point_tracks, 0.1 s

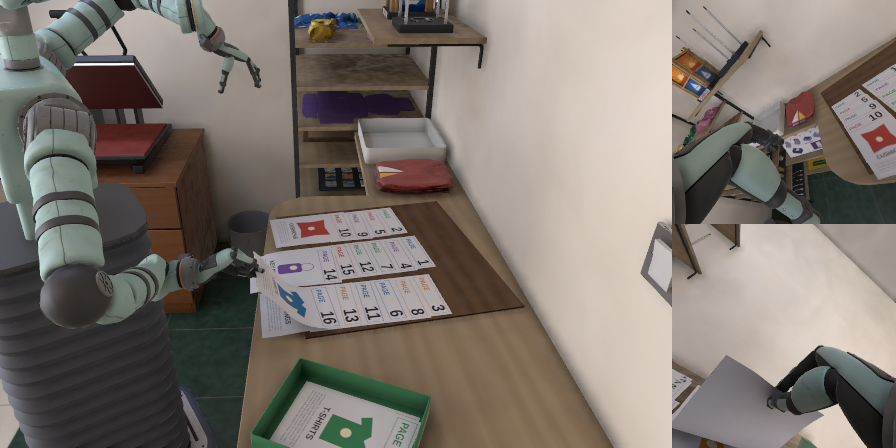R -156 95 1064, 84 36 40, 53 -66 -53, 0, tips 13 31 106, 14 42 105, 5 37 62. L -242 -345 1333, 0 87 49, -84 27 -47, 81, tips 13 10 103, 18 -89 104, 3 -90 105. Base. Camera 722, 0 -87 -49
0: (200.6, 250.3, 1.016)
1: (254.9, 273.6, 1.069)
2: (259.4, 267.5, 1.059)
3: (0.013, 0.031, 0.106)
4: (0.014, 0.042, 0.105)
5: (0.005, 0.037, 0.062)
10: (234.3, 35.8, 1.274)
11: (220.0, 88.6, 1.309)
12: (257.0, 82.8, 1.357)
13: (0.013, 0.010, 0.103)
14: (0.018, -0.089, 0.104)
15: (0.003, -0.090, 0.105)
base: (0.000, 0.000, 0.000)

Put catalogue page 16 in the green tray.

0: (213.7, 234.3, 1.004)
1: (270.0, 255.7, 1.054)
2: (274.2, 249.1, 1.043)
3: (0.013, 0.039, 0.104)
4: (0.015, 0.037, 0.103)
10: (234.4, 35.9, 1.274)
11: (220.0, 88.7, 1.309)
12: (257.1, 82.9, 1.357)
